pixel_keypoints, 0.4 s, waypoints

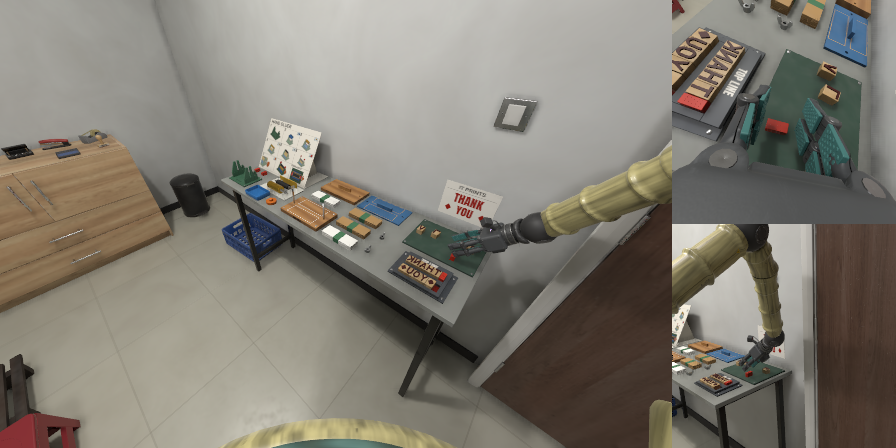R 428 74 844, -61 27 74, 56 -51 65, 45. Base. Camera 641, 0 -79 -61

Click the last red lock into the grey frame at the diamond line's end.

R654526517616544517620528515 B500500500
